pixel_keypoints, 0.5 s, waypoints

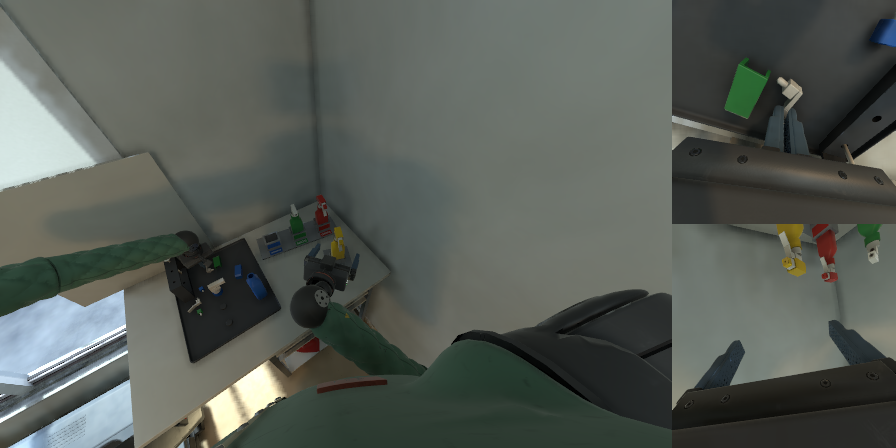R 3 86 661, 28 -43 86, -95 -23 19, 110. L -589 183 1011, -12 55 82, -73 51 -45, 4. Base. Camera 902, 0 -66 -75

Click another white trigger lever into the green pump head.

R487581500 L355534474367554481369552475 B500500500
